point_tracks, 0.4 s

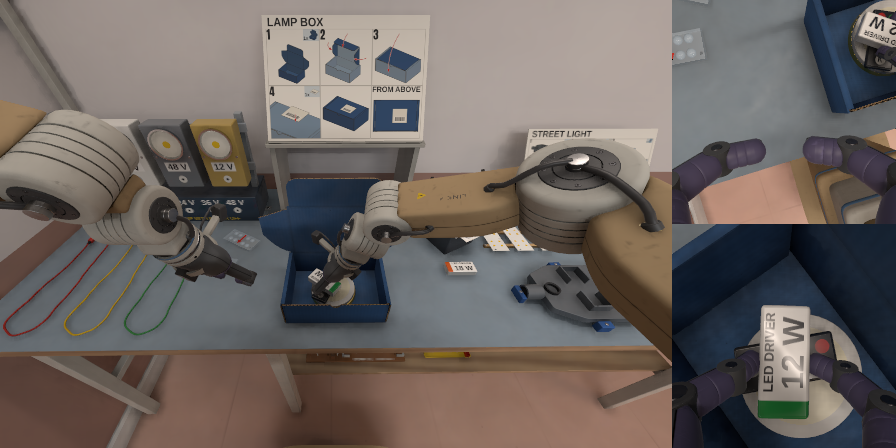R -25 140 614, -33 51 79, 61 -52 59, 30, tips 0 -24 145, 0 23 146. L -199 104 481, 9 48 87, 97 17 -19, 24, tips 0 21 130, 0 -20 131. Base. Head 0 41. Camera 1369, 0 -75 -66
0: (342.2, 261.1, 0.518)
1: (318.1, 287.1, 0.599)
2: (331.2, 273.6, 0.629)
3: (0.000, -0.024, 0.145)
4: (0.000, 0.023, 0.146)
10: (195.5, 253.8, 0.376)
11: (241.6, 279.7, 0.476)
12: (221.4, 275.0, 0.485)
13: (0.000, 0.021, 0.130)
14: (0.000, -0.020, 0.131)
base: (0.000, 0.000, 0.000)
head: (0.001, 0.720)

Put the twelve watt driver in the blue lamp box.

0: (342.2, 263.2, 0.522)
1: (320.1, 286.6, 0.607)
2: (329.3, 277.1, 0.628)
3: (0.000, -0.011, 0.141)
4: (0.000, 0.005, 0.140)
10: (195.7, 253.7, 0.377)
11: (241.8, 279.6, 0.477)
12: (221.4, 274.9, 0.485)
